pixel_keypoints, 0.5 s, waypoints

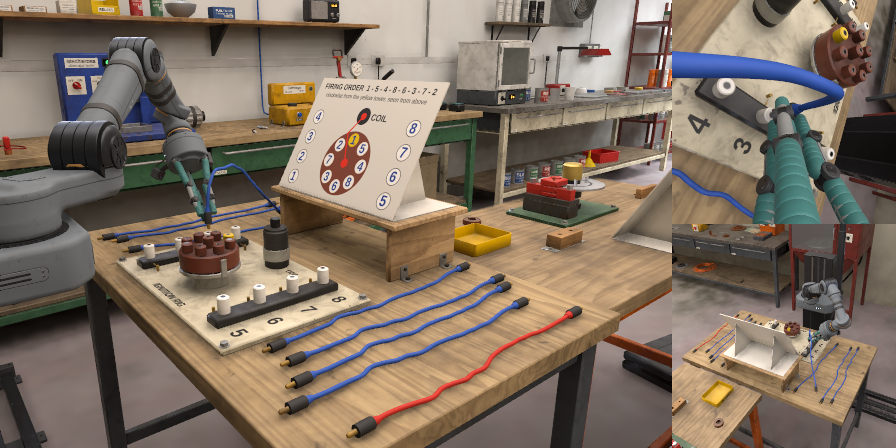R -302 -28 1284, 37 85 -38, 35 -50 -79, 20. Base. Camera 446, -1 -96 -29

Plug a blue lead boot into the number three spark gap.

R354423502368488497370482508
